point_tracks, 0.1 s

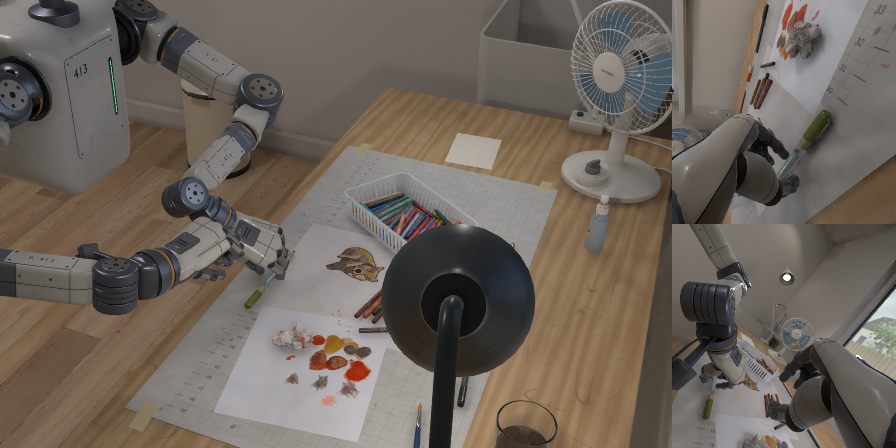R -166 54 1286, 41 36 83, 47 -87 14, 16, tips 15 25 125, 15 68 125, 6 44 74, -10 40 66, -21 39 59. L -119 85 1516, 19 46 87, -91 -24 33, 11, tips 15 -28 124, 15 -66 125, 6 -43 74, -10 -40 66, -21 -39 60. Camera 925, 2 -84 -55
0: (179.8, 230.9, 1.185)
1: (219.1, 269.5, 1.283)
2: (230.7, 248.9, 1.288)
3: (0.015, 0.025, 0.125)
4: (0.015, 0.068, 0.125)
5: (0.006, 0.044, 0.074)
6: (-0.010, 0.040, 0.066)
7: (-0.021, 0.039, 0.059)
10: (249.5, 241.0, 1.411)
11: (260.1, 268.8, 1.521)
12: (275.8, 273.4, 1.510)
13: (0.015, -0.028, 0.124)
14: (0.015, -0.066, 0.125)
15: (0.006, -0.043, 0.074)
16: (-0.010, -0.040, 0.066)
17: (-0.021, -0.039, 0.060)

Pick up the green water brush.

4: (0.014, 0.068, 0.126)
7: (-0.021, 0.039, 0.060)
10: (249.8, 242.8, 1.414)
11: (260.4, 270.4, 1.523)
12: (276.1, 275.0, 1.513)
15: (0.006, -0.044, 0.075)
